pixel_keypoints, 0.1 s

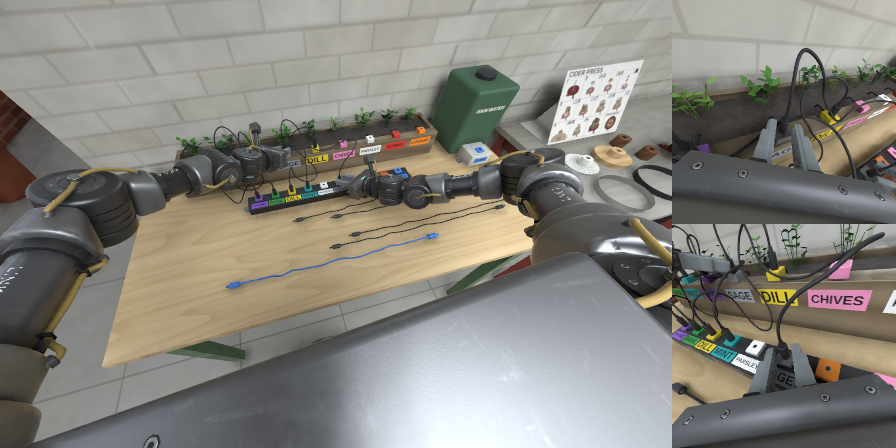R 22 -157 798, -67 -28 69, 68 -61 41, 22. L -180 -252 766, 26 -47 84, 96 25 -16, 22. Base. Camera 630, 0 -56 -83

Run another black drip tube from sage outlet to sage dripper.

R537438464506439475514429474 L418398430445396448434390447 B500500500
